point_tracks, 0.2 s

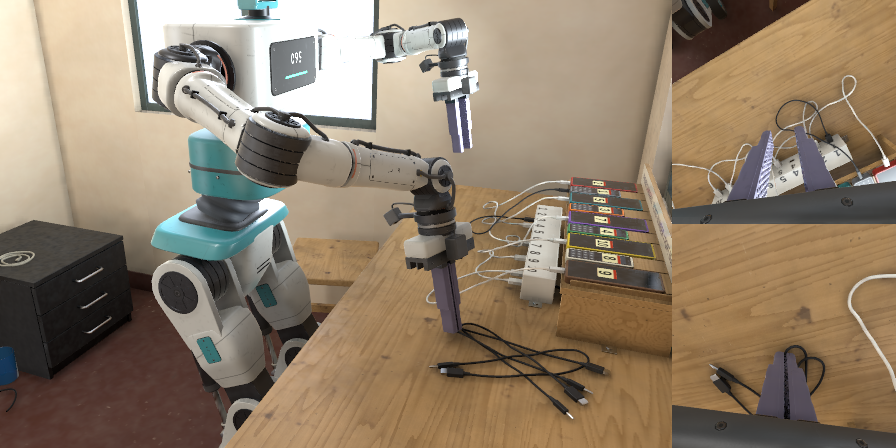R 200 172 1002, 18 97 18, 72 -26 64, 2. L 302 -188 1394, 17 94 30, 66 -34 67, 30. Base. Camera 557, 0 -93 -37
0: (440.7, 256.3, 0.979)
1: (447.1, 325.3, 0.994)
2: (454.8, 320.6, 1.009)
10: (455.9, 94.0, 1.358)
11: (466.6, 141.9, 1.410)
12: (455.9, 146.9, 1.377)
base: (0.000, 0.000, 0.000)

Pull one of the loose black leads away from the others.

0: (421.4, 250.9, 1.000)
1: (428.8, 318.3, 1.016)
2: (435.6, 314.0, 1.029)
10: (455.7, 94.1, 1.358)
11: (466.4, 141.9, 1.411)
12: (455.8, 147.0, 1.377)
